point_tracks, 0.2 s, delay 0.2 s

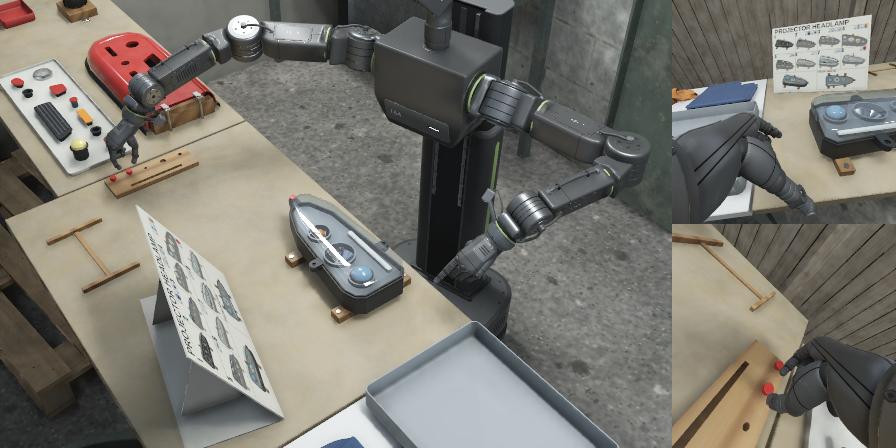R -541 -157 2080, 2 74 67, -82 40 -42, 16, tips 13 19 105, 13 60 105, 5 36 62, -8 34 55, -18 33 50. L 238 89 1672, -40 40 83, 64 -52 56, 60, tips 13 11 103, 13 -87 104, 5 -37 62, -8 -33 56, -18 -32 50. Base. Camera 1311, -3 -74 -67
0: (115.6, 123.5, 2.000)
1: (131.6, 159.5, 2.087)
2: (118.6, 164.6, 2.072)
3: (0.013, 0.019, 0.105)
4: (0.013, 0.060, 0.105)
5: (0.005, 0.036, 0.062)
6: (-0.008, 0.034, 0.055)
7: (-0.018, 0.033, 0.050)
10: (481.8, 244.5, 1.573)
11: (460.5, 255.6, 1.695)
12: (438.9, 276.9, 1.650)
13: (0.013, 0.011, 0.103)
14: (0.013, -0.087, 0.104)
15: (0.005, -0.037, 0.062)
16: (-0.008, -0.033, 0.056)
17: (-0.018, -0.032, 0.050)
base: (0.000, 0.000, 0.000)

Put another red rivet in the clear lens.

0: (115.9, 124.5, 2.001)
1: (131.9, 160.3, 2.089)
2: (118.9, 165.5, 2.074)
4: (0.013, 0.059, 0.105)
7: (-0.018, 0.032, 0.050)
10: (481.8, 244.6, 1.573)
11: (460.6, 255.6, 1.695)
12: (438.9, 277.0, 1.650)
14: (0.013, -0.089, 0.104)
16: (-0.009, -0.034, 0.056)
